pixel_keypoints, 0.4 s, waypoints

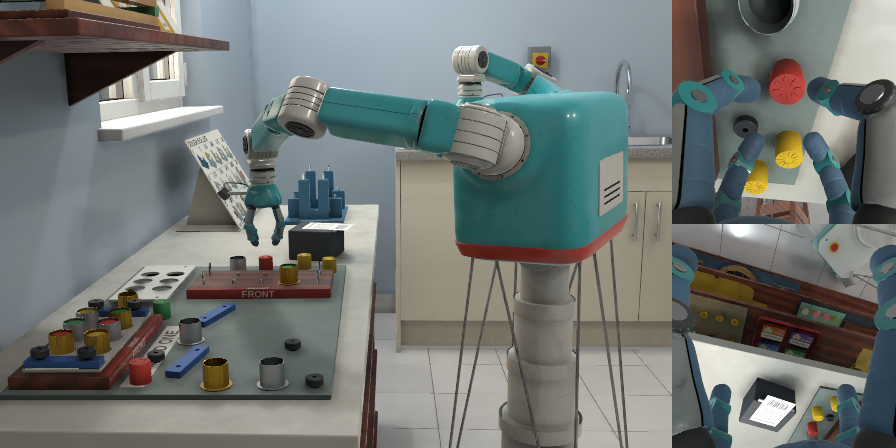R 331 -189 1902, 2 98 20, -53 18 -83, 126, tips 0 -73 123, 72 0 123, 0 72 123, -72 0 123. L -160 32 1730, 2 98 20, -78 -11 62, 46, tips 0 29 123, 30 0 123, 0 -30 123, -29 0 123. Base. Camera 457, -2 -98 -20

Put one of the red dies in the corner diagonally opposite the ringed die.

R632313500642381500619390500 L427473506420547505439553507t500500500i500500500m500500500r500500500 B501500499
